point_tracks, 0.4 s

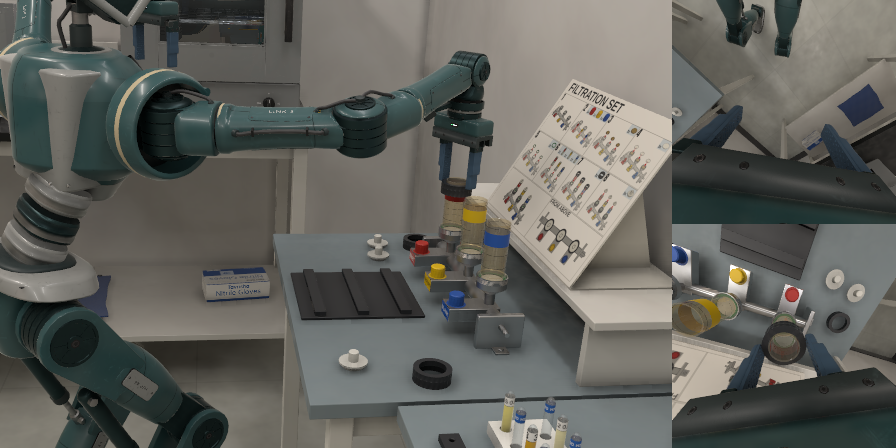R 233 -87 1573, -5 94 33, -63 -29 72, 58. L -389 -358 1771, -5 94 33, -72 -27 64, 110. Base. Camera 1391, 5 -94 -33
0: (463.1, 115.7, 1.533)
1: (472.1, 182.7, 1.544)
2: (441.7, 172.5, 1.601)
10: (153.3, -0.9, 1.731)
11: (137.4, 52.7, 1.813)
12: (172.5, 60.8, 1.729)
base: (0.000, 0.000, 0.000)

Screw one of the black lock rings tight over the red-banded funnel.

0: (460.0, 145.3, 1.552)
1: (468.3, 211.1, 1.564)
2: (439.5, 200.5, 1.618)
10: (153.4, -0.8, 1.731)
11: (137.5, 52.7, 1.813)
12: (172.6, 60.9, 1.729)
